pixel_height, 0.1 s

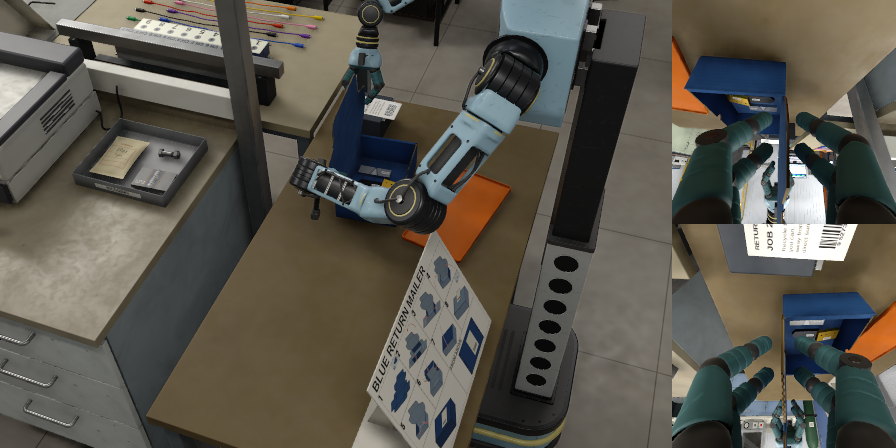R 20 1311 1711, -12 89 -44, 96 -2 -29, 21, tips 18 -19 131, 19 18 131, -19 18 131, -19 -19 131. L -67 1330 1399, 17 74 65, -98 3 22, 22, tips 19 19 131, 19 -19 131, -19 -19 131, -19 19 131. Base. Camera 1491, -3 72 69, 100 4 0

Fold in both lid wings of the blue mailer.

R361097180500500500491t500504500i500496500m500495500r500504500 L328183161500500500491t500495500i500505500m500505500r500495500 B500500500
